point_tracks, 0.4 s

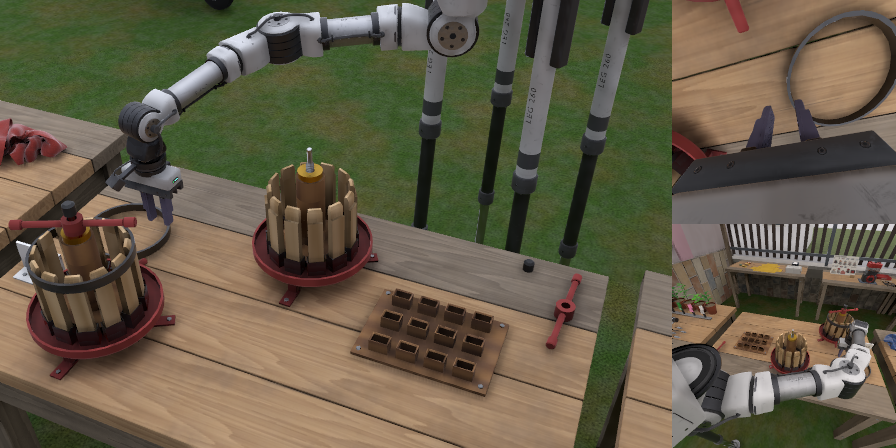R -365 -16 1531, 1 79 62, -91 -24 33, 30. Base. Camera 1016, -1 -78 -62
0: (149.3, 167.0, 1.456)
1: (169.1, 218.2, 1.522)
2: (149.0, 212.4, 1.539)
base: (0.000, 0.000, 0.000)

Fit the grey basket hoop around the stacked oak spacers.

0: (146.5, 167.4, 1.464)
1: (165.8, 218.3, 1.531)
2: (145.6, 212.6, 1.546)
